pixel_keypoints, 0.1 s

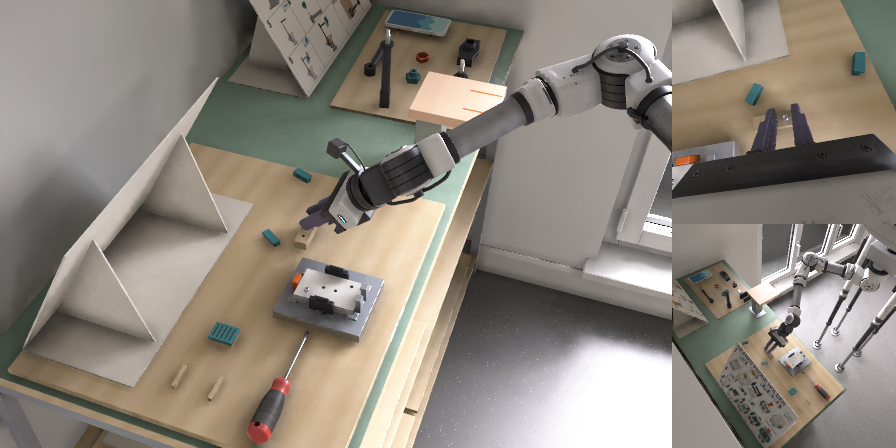R -43 -11 1371, -68 32 66, 35 -65 67, 21. Base. Camera 1841, 0 -72 -70

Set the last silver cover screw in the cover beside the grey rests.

R523453500472494505477483495 B500500500
